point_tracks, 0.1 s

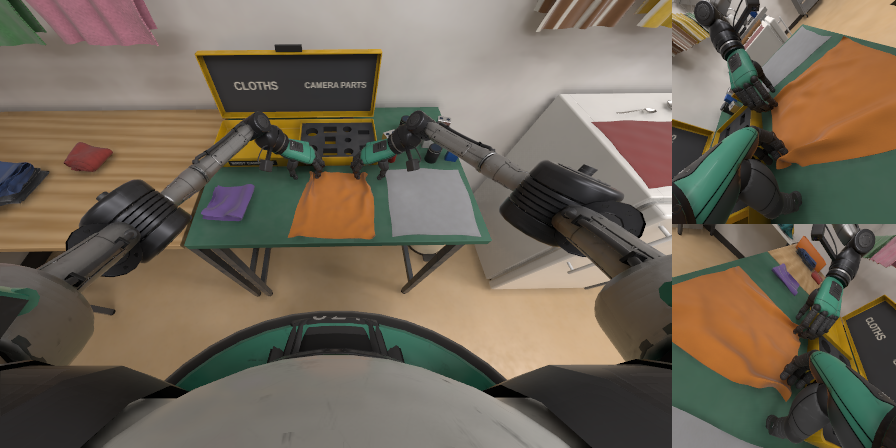R 106 -156 724, 0 41 91, -99 -9 4, 52, tips 15 13 124, 21 80 125, 4 80 125, -13 81 122, -27 83 109. L -96 -158 725, -2 40 92, -99 13 -7, 53, tips 15 -13 124, 21 -80 125, 4 -81 125, -12 -81 122, -28 -83 109. Base. Head 0 57. Camera 566, 0 -50 -87
0: (373.7, 148.4, 0.615)
1: (379.1, 175.8, 0.723)
2: (356.7, 173.9, 0.726)
3: (0.015, 0.013, 0.124)
4: (0.021, 0.080, 0.125)
5: (0.004, 0.080, 0.125)
6: (-0.013, 0.081, 0.122)
7: (-0.027, 0.083, 0.109)
10: (300.6, 147.9, 0.615)
11: (294.0, 175.5, 0.722)
12: (316.5, 173.0, 0.728)
13: (0.015, -0.013, 0.124)
14: (0.021, -0.080, 0.125)
15: (0.004, -0.081, 0.125)
16: (-0.012, -0.081, 0.122)
17: (-0.028, -0.083, 0.109)
base: (0.000, 0.000, 0.000)
head: (-0.002, 0.998)

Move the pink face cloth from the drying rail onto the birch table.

0: (374.5, 148.6, 0.615)
1: (379.8, 176.0, 0.723)
2: (357.3, 174.2, 0.726)
3: (0.015, 0.012, 0.124)
7: (-0.027, 0.082, 0.109)
10: (300.0, 148.1, 0.616)
11: (293.4, 175.6, 0.723)
12: (315.9, 173.1, 0.728)
15: (0.005, -0.081, 0.125)
17: (-0.028, -0.082, 0.110)
head: (0.001, 0.998)
